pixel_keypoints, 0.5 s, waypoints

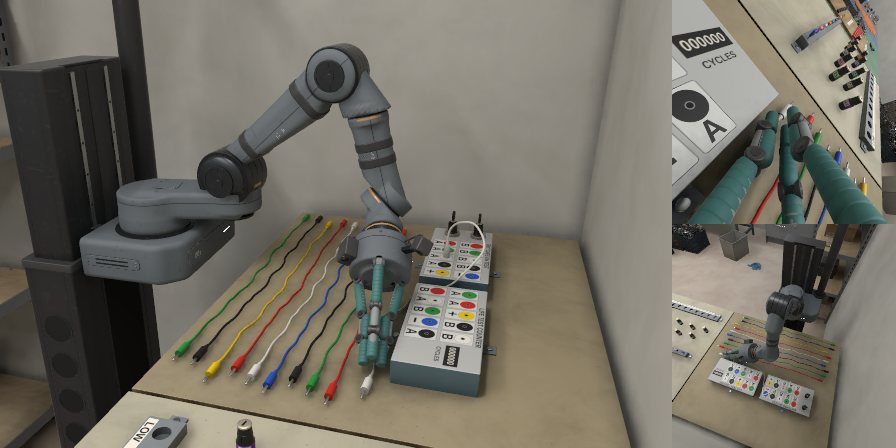R 53 190 862, -12 77 -62, -7 -63 -77, 14. Base. Camera 1340, 1 -93 -36

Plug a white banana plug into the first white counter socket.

R539607488534719486533706489 B500500500
